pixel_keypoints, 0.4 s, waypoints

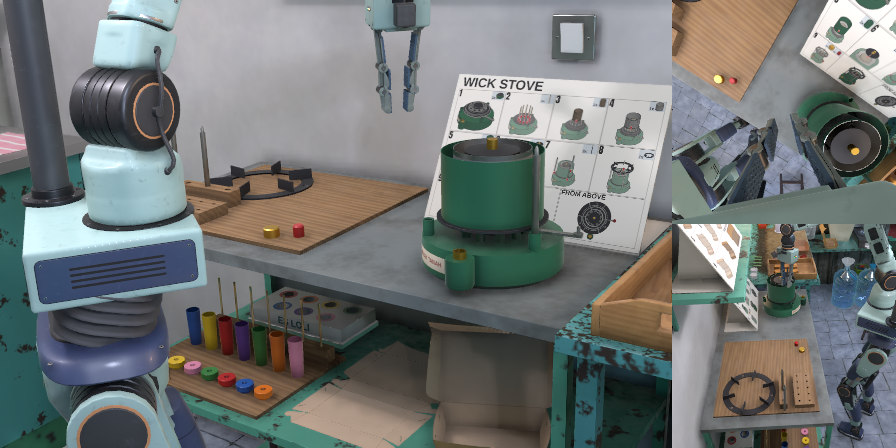R 103 -211 1491, 3 92 39, 98 -11 19, 25. Base. Camera 1408, -5 -95 -31

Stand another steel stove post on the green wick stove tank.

R492216565482317567506313565 B500500500
